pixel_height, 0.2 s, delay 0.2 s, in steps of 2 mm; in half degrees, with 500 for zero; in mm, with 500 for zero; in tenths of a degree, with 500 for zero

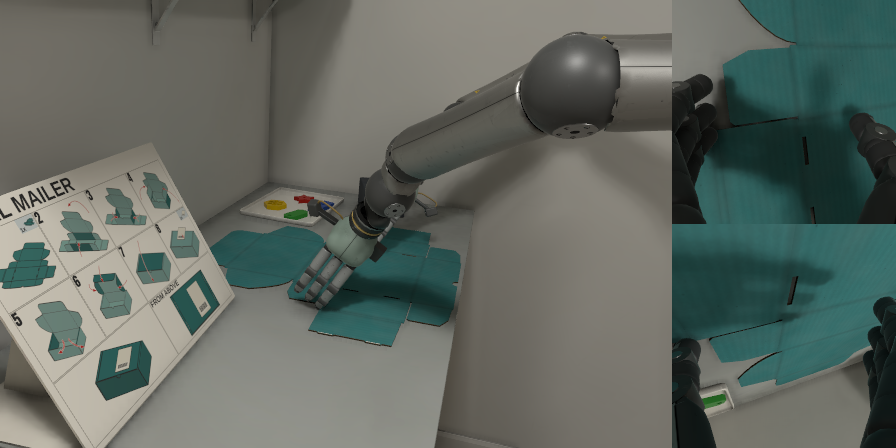R 104 435 1213, -56 80 -22, -7 -31 -95, 126, tips 0 -77 144, 23 74 147, 0 74 147, -23 74 147. L 13 428 954, -37 81 46, 42 -30 86, 105, tips 0 62 145, 23 -61 147, 0 -61 147, -23 -63 146. Base. Camera 1325, 2 33 94, 100 -7 0

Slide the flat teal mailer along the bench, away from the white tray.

R399238443498500499500t500503501i500500500m500500500r500500500 L363282447501500499500t500500500i500500500m500500500r500502501 B500500500
